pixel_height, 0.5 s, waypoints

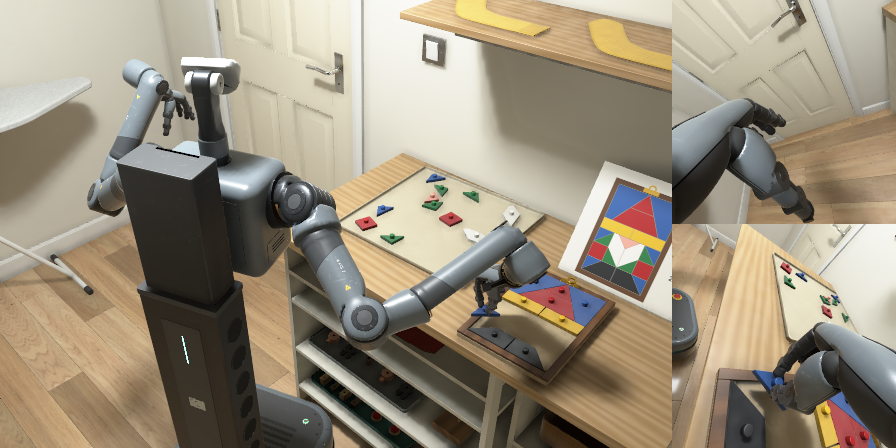R 322 1035 1152, 0 100 1, -29 -1 96, 2, tips 17 32 123, 24 57 125, 6 44 70, -13 41 63. L -508 877 1826, 0 100 0, -42 0 -91, 96, tips 17 13 122, 29 -106 123, 6 -107 125, -18 -107 121. Base. Camera 1105, -2 57 82, 100 3 0

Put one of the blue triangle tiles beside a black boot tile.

R485310058500499501498t500502500i500497499m500500501r500500500 L177123228500500500500 B500500500
